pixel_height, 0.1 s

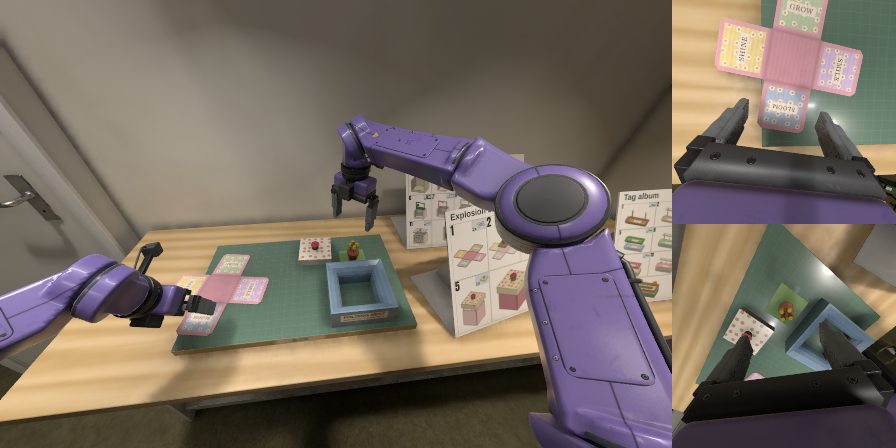R 45 352 491, 0 100 0, 79 0 -62, 94. L -332 450 286, 2 90 43, 100 0 -5, 94. Base. Camera 538, 0 60 80, 100 0 0

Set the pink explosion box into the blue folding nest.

R352221171500500500460 L191307074500501500500 B500500500
